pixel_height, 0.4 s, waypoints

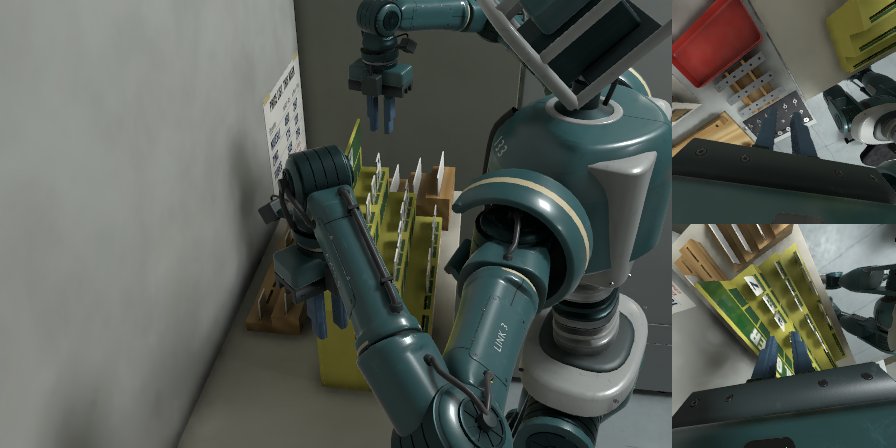R 55 576 1188, 1 100 -1, 87 -1 -49, 20. L -39 572 632, 0 100 0, 83 0 56, 20. Base. Camera 922, -3 56 83, 100 6 0

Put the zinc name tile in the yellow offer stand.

R387129318500557500500 L329321350 B500500500
